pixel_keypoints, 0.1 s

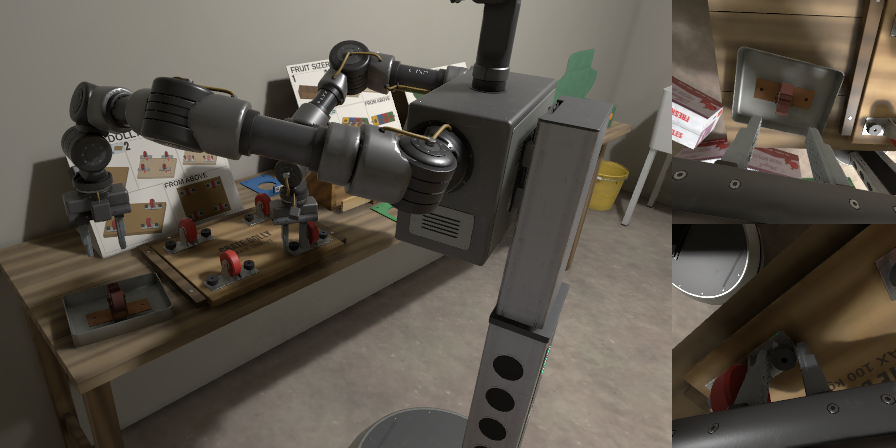R -107 52 1364, -4 88 48, -95 12 -29, 31. L -463 44 1082, -4 88 48, 86 -22 47, 52. Base. Camera 751, 4 -87 -48

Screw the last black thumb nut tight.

R457466500464526503451533497 L260451500 B500500500
